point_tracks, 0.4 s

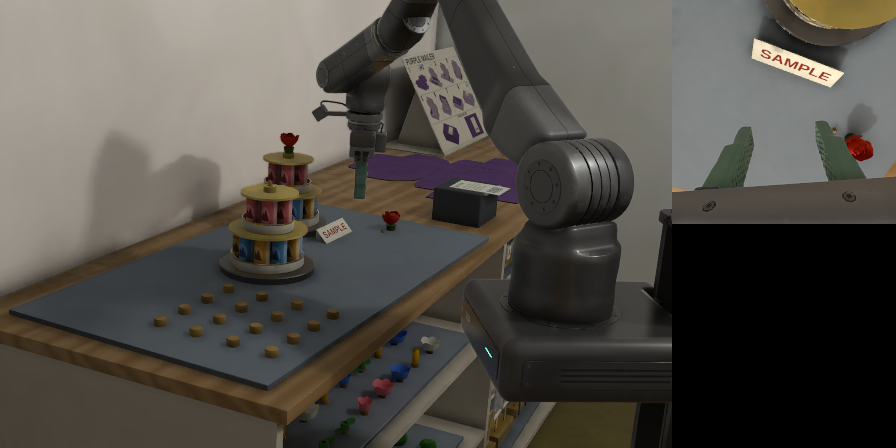R 48 -69 1957, -5 96 27, 6 -27 96, 54. Base. Camera 595, 5 -96 -28
0: (362.8, 127.2, 1.924)
1: (358.6, 192.2, 1.922)
2: (360.0, 183.3, 1.993)
base: (0.000, 0.000, 0.000)

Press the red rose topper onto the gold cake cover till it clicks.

0: (392.5, 139.7, 2.009)
1: (388.5, 202.1, 2.007)
2: (388.9, 192.9, 2.078)
